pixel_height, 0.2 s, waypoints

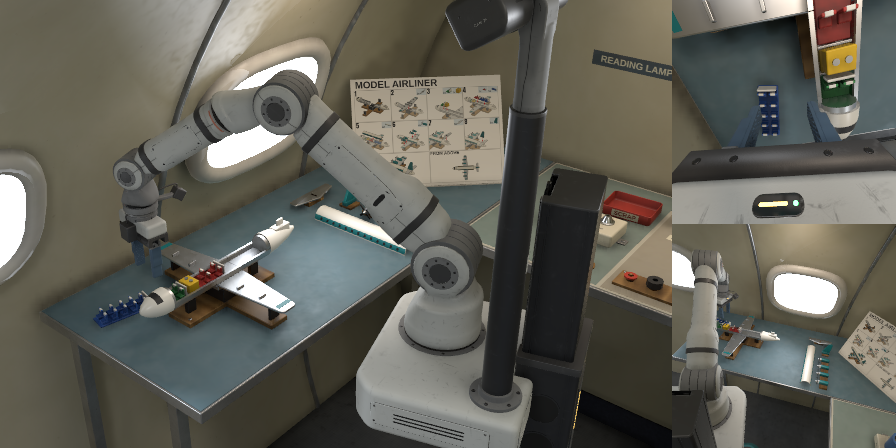R -396 963 1537, 0 100 0, 68 0 -73, 56. Base. Camera 1080, 0 49 87, 100 0 0

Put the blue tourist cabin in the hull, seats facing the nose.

R124279086500507500500 B499500500
